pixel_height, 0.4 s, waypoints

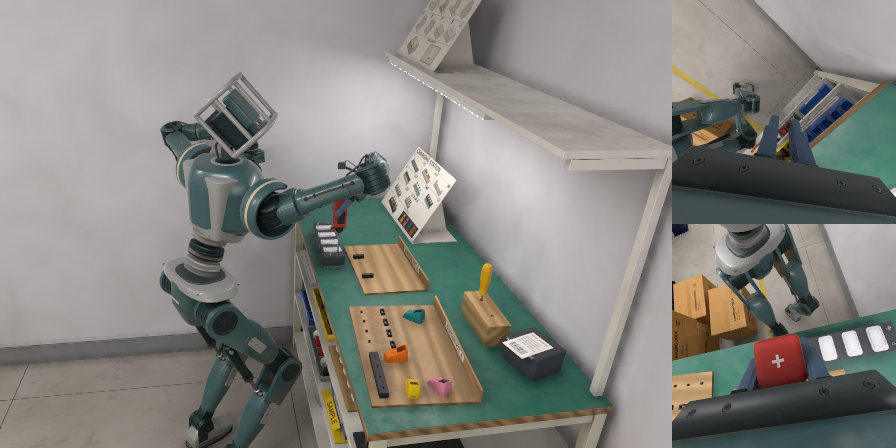R 43 777 1782, -58 81 -11, -18 1 98, 42. L -305 816 2132, 0 100 0, 78 0 62, 16. Base. Camera 997, 2 42 91, 100 -5 0

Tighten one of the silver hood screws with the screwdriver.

R336211215499500500490 L249179181 B500500500
